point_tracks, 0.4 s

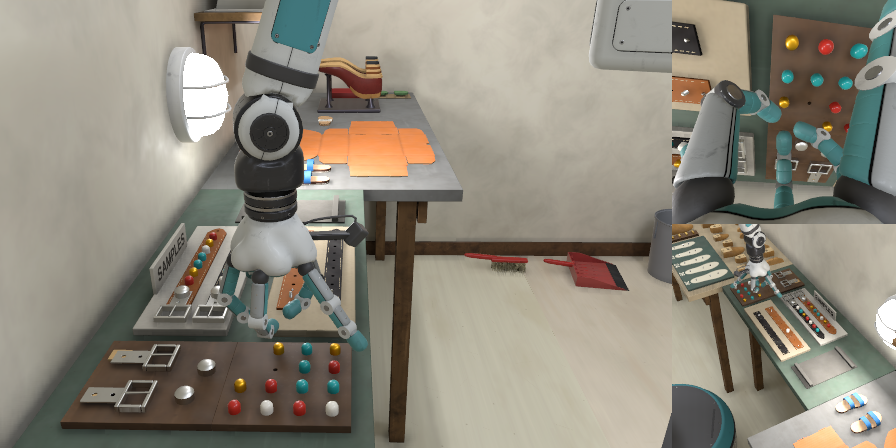R -74 123 704, 0 91 40, -76 26 -60, 22, tips 0 -19 132, 111 -36 131, 11 15 132, -11 15 133, -111 -36 131. Base. Camera 437, -1 -92 -40
0: (271.6, 234.4, 0.656)
1: (289.5, 315.5, 0.717)
2: (262.1, 327.7, 0.692)
3: (0.000, -0.019, 0.132)
4: (0.111, -0.036, 0.131)
5: (0.011, 0.015, 0.132)
6: (-0.011, 0.015, 0.133)
7: (-0.111, -0.036, 0.131)
base: (0.000, 0.000, 0.000)

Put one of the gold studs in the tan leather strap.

0: (271.7, 238.9, 0.657)
1: (289.7, 319.9, 0.717)
2: (262.3, 332.3, 0.692)
4: (0.113, -0.037, 0.129)
6: (-0.010, 0.015, 0.133)
7: (-0.113, -0.037, 0.129)
